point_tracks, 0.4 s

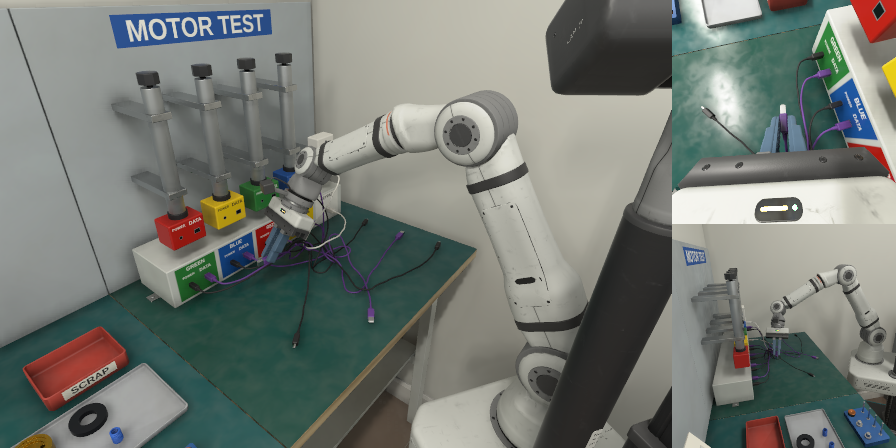R -149 69 912, -46 87 16, -63 -45 63, 11. Base. Camera 616, 0 -87 -49
0: (292.6, 206.9, 0.893)
1: (272.4, 257.3, 0.903)
2: (265.2, 250.5, 0.922)
base: (0.000, 0.000, 0.000)

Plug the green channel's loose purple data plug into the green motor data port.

0: (304.4, 198.0, 0.886)
1: (278.5, 239.2, 0.932)
2: (278.0, 233.7, 0.948)
